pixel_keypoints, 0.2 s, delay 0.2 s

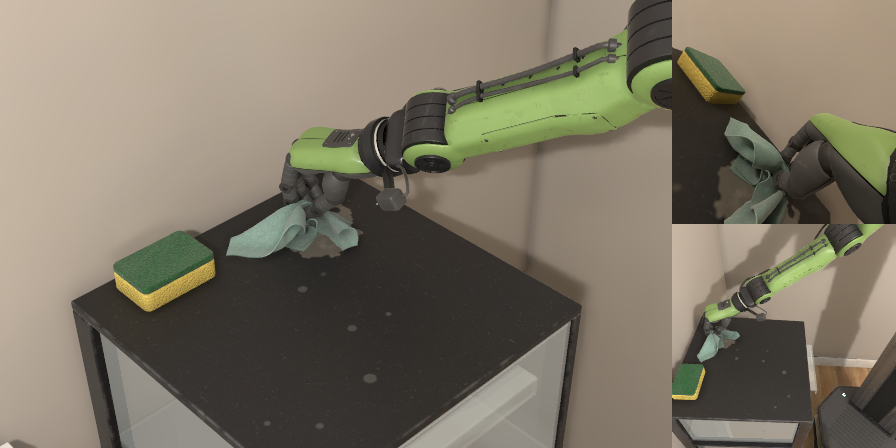R -35 -19 1314, -21 61 77, -86 -49 15, 0, tips 18 42 123, 21 57 126, 4 48 126, -12 47 122. Camera 768, -2 -81 -58

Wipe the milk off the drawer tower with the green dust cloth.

R521361513505468512491456512t500521490i499484494m501491495r500501500
